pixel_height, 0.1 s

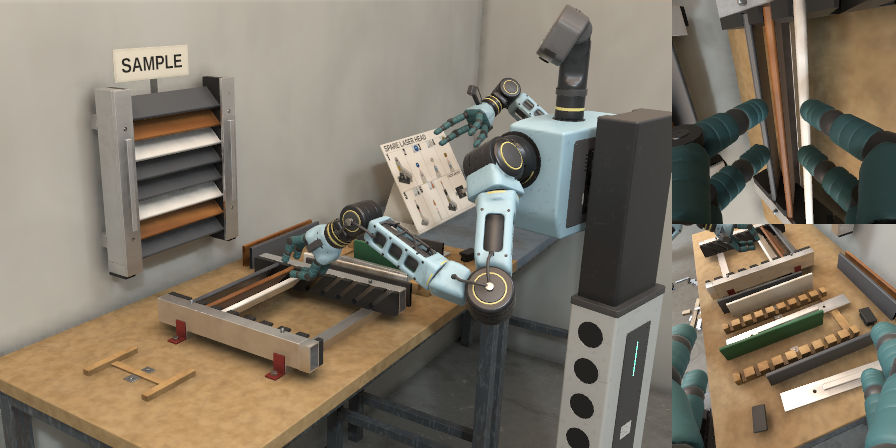R 335 372 2037, -68 48 -56, -57 13 81, 112, tips 19 -66 131, 19 66 131, -19 66 131, -19 -66 131. L -81 574 1571, -62 63 47, 46 78 -43, 20, tips 19 18 131, 19 -18 131, -19 -18 131, -19 18 131. Base. Camera 694, 0 29 96, 100 -1 0

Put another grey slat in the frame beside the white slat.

R456136322 L311246138489521502499t500500500i500501500m500500500r500500500 B500500500
